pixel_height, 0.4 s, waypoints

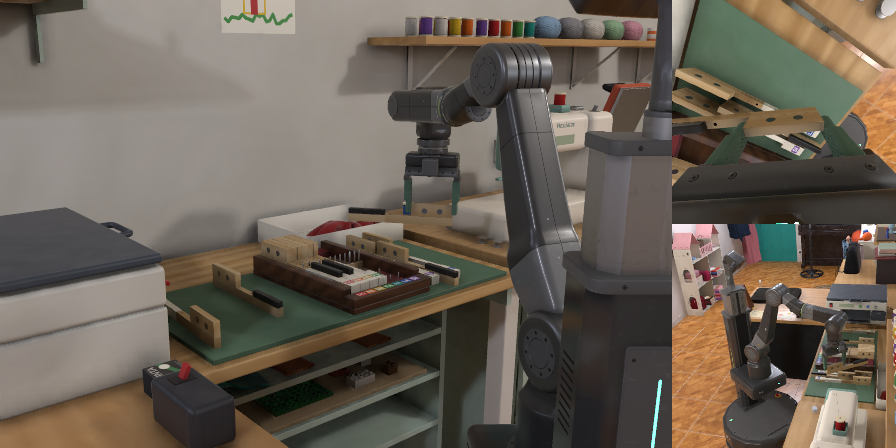R 208 329 1499, 1 100 0, 96 -1 -28, 89. Base. Camera 469, 0 24 97, 100 0 0

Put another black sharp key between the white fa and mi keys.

R405207141500434501487 B500500500
